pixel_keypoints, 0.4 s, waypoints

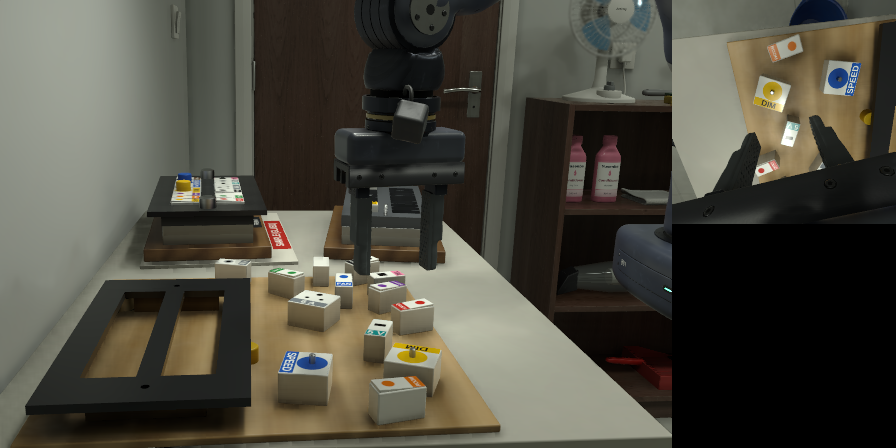R 56 32 653, -1 97 24, -96 5 -28, 56. Base. Camera 308, 2 -97 -23

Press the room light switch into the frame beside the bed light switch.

R573424382604627392524640381 B500500500
